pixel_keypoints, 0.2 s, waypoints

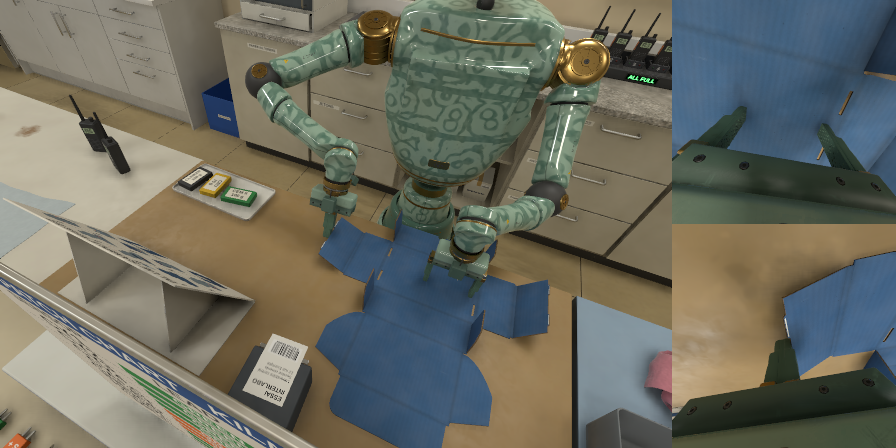R -22 22 928, -17 88 45, 93 30 -23, 0. L 278 147 851, -4 70 72, 91 32 -26, 100. Base. Camera 717, 4 -70 -72

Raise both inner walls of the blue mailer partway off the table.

R505445480493506480500510480 L625545508632603510588577507
